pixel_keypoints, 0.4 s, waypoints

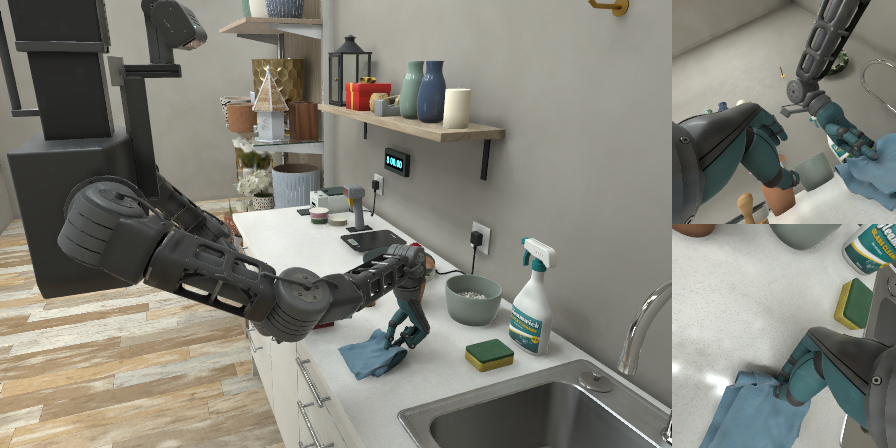R 141 297 1108, -53 85 7, 83 49 25, 1, tips 14 28 124, 18 43 123, 6 45 63, -10 43 55. L 40 202 1178, 94 26 22, -32 91 27, 52, tips 15 -13 124, 21 -81 125, 4 -81 126, -13 -81 121. Base. Camera 1571, 0 -94 -33

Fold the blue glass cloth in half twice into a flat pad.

R579609487548668484553672483t503517495i502488494m500500501r500499501 L470599500510632499519600501t500500500i500499500m500500500r500501500 B500501500
